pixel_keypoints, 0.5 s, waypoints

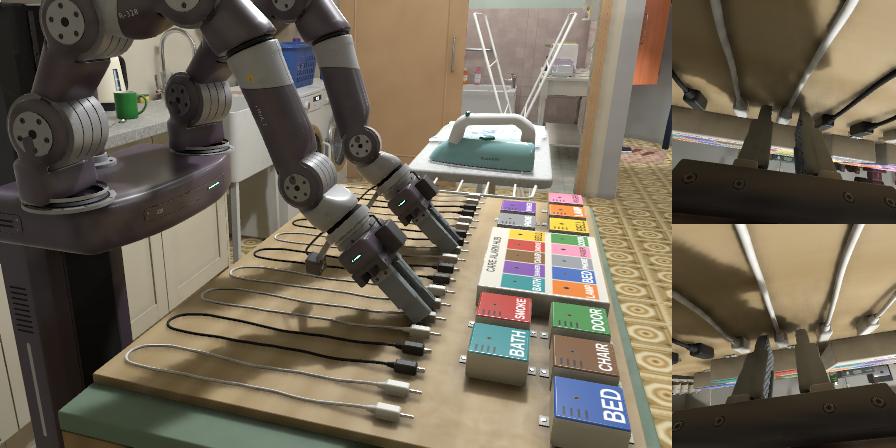R 112 108 785, 67 74 3, 30 -31 90, 26. L 194 30 1016, 67 74 4, 28 -31 91, 26. Base. Camera 390, 0 -95 -32

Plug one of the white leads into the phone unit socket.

R521526503579630518582620488 L564452502610525490609532513 B500500500
